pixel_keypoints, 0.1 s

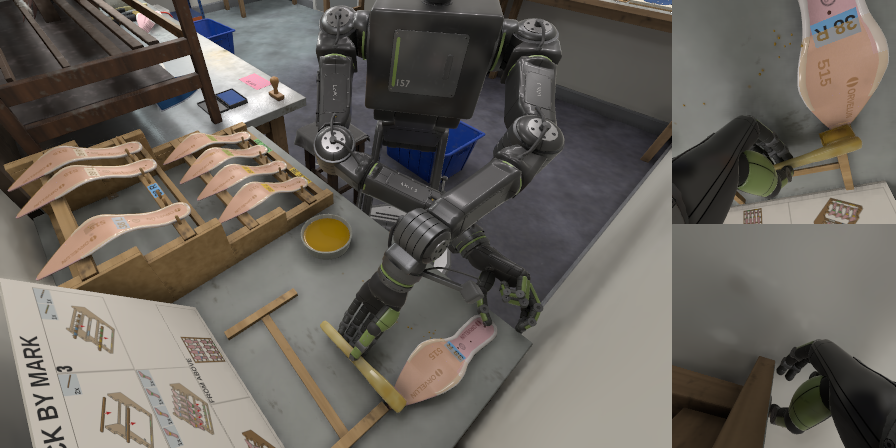R 307 178 602, -20 91 -37, 96 10 -28, 40, tips 14 19 124, 24 74 125, 6 74 125, -10 40 66, -22 39 59. L 34 212 539, -58 78 -22, -9 -32 -94, 3, tips 13 -40 122, 19 -56 125, 4 -61 125, -12 -63 120, -27 -65 108. Base. Camera 1387, -1 -67 -75

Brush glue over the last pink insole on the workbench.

R664553505645641509684650506t513497501i500500500m500500500r500500500l500500500 L559601500520692505520691496t505481492i500513495m500502499r500505498l500500500 B500500500
